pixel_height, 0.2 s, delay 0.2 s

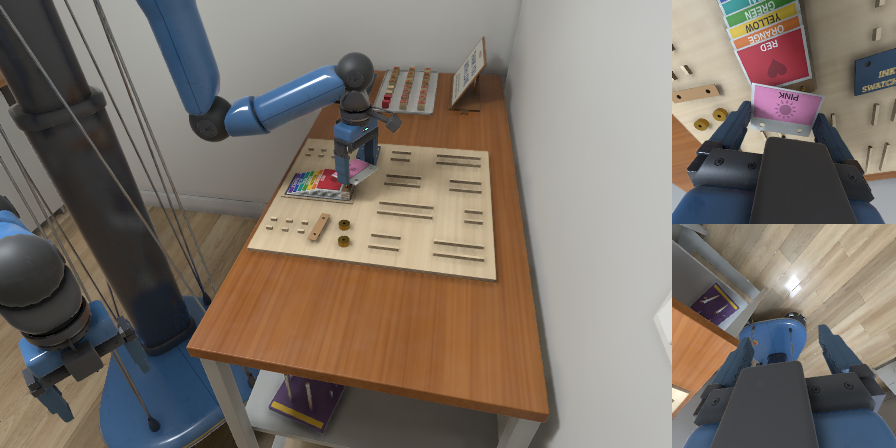R -342 536 320, 0 100 0, -75 0 -66, 94. L 23 548 852, 0 100 -1, 65 0 76, 89. Base. Camera 626, -3 64 77, 100 5 0

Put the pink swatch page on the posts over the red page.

R103383090 L340167073501447500495 B500500500
